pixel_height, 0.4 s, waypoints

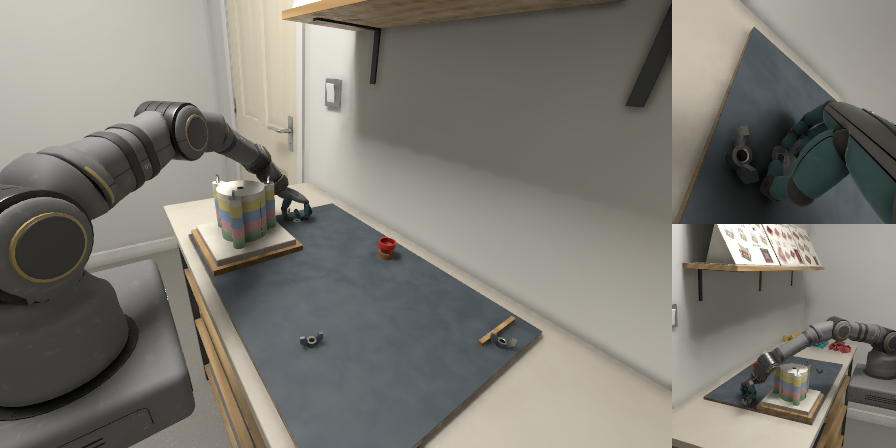R -96 399 807, 1 100 -5, 98 0 18, 9, tips 15 23 91, 15 54 92, 6 37 62. Base. Camera 409, 2 45 90, 100 -5 0

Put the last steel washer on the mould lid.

R296221008500487500491t500505497i501493498m500500495 B500500500
